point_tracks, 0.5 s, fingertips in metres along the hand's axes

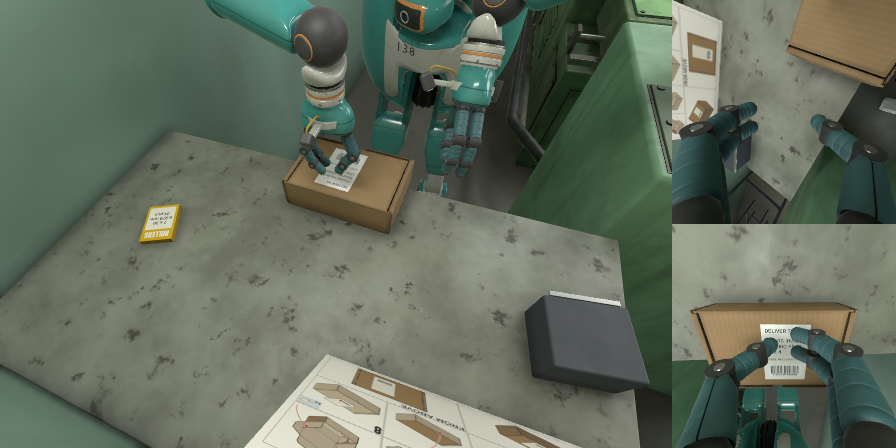R -9 -112 631, 5 58 81, -94 -26 24, 14, tips 0 -16 146, 12 15 147, -12 15 147. L 196 -112 571, -14 87 47, 9 -46 88, 59, tips 0 39 145, 12 -37 147, -12 -37 147. Base. Camera 1378, -5 -58 -81
0: (326.0, 110.5, 0.533)
1: (338.6, 166.2, 0.627)
2: (322.3, 162.4, 0.635)
3 thumb: (0.000, -0.016, 0.146)
4 index: (0.012, 0.015, 0.147)
5 middle: (-0.012, 0.015, 0.147)
10: (471.7, 84.0, 0.515)
11: (444.2, 152.2, 0.606)
12: (453.9, 165.4, 0.536)
13 thumb: (0.000, 0.039, 0.145)
14 index: (0.012, -0.037, 0.147)
15 middle: (-0.012, -0.037, 0.147)
base: (0.000, 0.000, 0.000)

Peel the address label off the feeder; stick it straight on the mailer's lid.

0: (357.3, 83.5, 0.582)
1: (363.5, 140.3, 0.674)
2: (348.1, 136.8, 0.682)
10: (471.5, 84.6, 0.516)
11: (444.1, 152.5, 0.607)
12: (453.7, 165.9, 0.537)
14 index: (0.012, -0.038, 0.147)
15 middle: (-0.012, -0.038, 0.147)
